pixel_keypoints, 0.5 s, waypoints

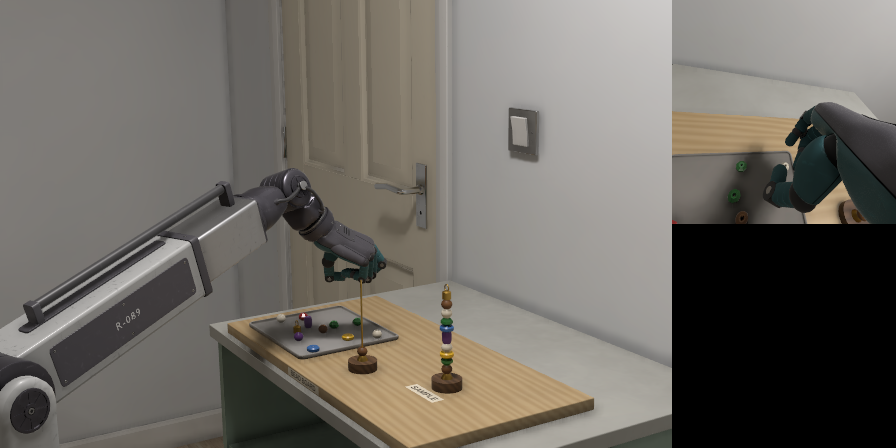R 33 104 1798, 3 84 54, 100 -2 -2, 12, tips 17 26 104, 18 69 105, 6 36 87, -9 31 79, -18 32 70. Base. Camera 615, -3 -98 -22

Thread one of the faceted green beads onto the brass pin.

R508546539509625539523626535t499500501i500501500m500500500r500500499l500500501 B500500500
